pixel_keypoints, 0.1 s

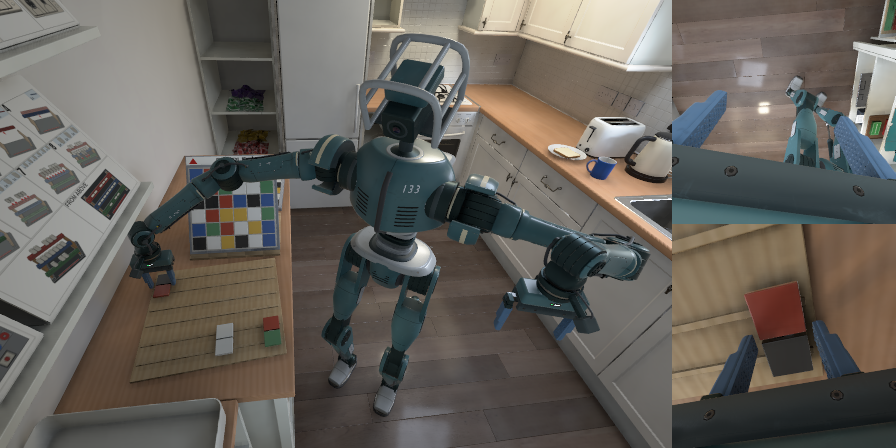R -570 193 1081, -3 78 63, -97 12 -20, 57. L 402 217 687, -4 78 62, -98 -14 12, 110. Base. Camera 876, 4 -78 -62

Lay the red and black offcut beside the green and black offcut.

R315547501336583499317588502 L716597500 B500500500
